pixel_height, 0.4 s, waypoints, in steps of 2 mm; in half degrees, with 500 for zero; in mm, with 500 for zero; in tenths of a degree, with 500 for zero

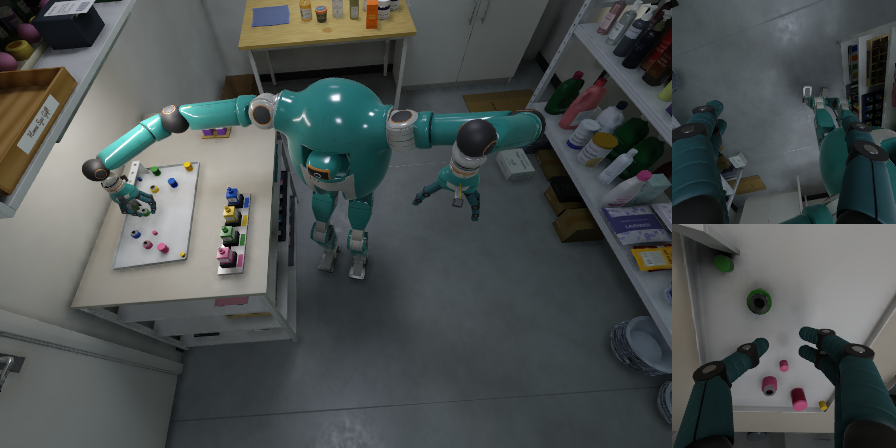R -780 961 667, 12 99 -2, 92 -10 39, 33, tips 0 -26 146, 12 25 147, -12 24 147. L 249 680 458, 0 100 0, -96 0 28, 126, tips 0 75 145, 12 -74 147, -12 -74 147. Base. Camera 1874, -4 85 52, 100 5 0

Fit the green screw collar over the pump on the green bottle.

R138207452500480514501t500500500i500500500m500500500 L445206597500500500500 B500500500
